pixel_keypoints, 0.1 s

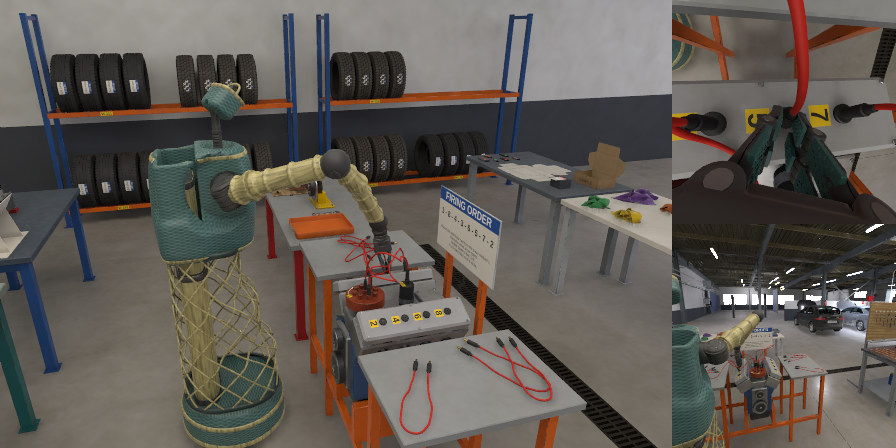R 241 203 2345, 20 92 35, 98 -18 -10, 15. Base. Camera 1128, -1 -93 -37

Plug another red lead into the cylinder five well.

R547534500548569499552568499
